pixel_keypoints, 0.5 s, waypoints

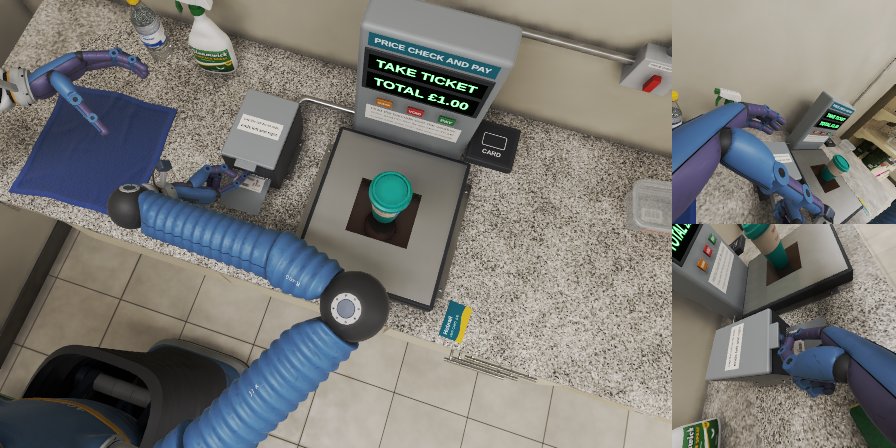R -274 -151 1090, 19 -77 60, 75 52 42, 0, tips 35 90 107, 29 119 142, 6 30 67, -8 29 61. L -385 -226 862, 89 43 18, -37 88 -29, 116, tips 15 27 139, 23 -111 142, 6 -111 142, -11 -111 137. Camera 1124, 0 -29 -96

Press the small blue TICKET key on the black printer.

R356472487371408487378415487t500500500i501499500m500501500r500500500 L222264500
